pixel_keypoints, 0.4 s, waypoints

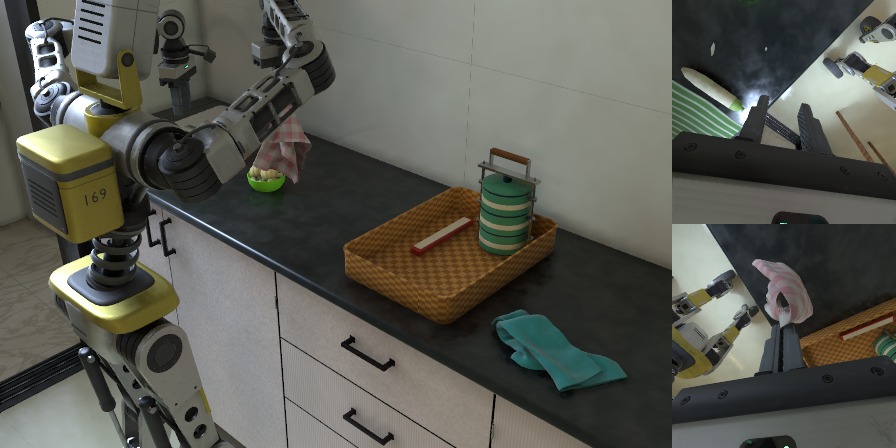R -122 -294 1788, 3 87 49, 86 -27 43, 2. L -385 -292 1990, 3 87 48, -28 47 -84, 36. Base. Camera 962, -2 -87 -48

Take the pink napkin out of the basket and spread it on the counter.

R436244537433321535445318536 L336253504337328504346316504 B500500500
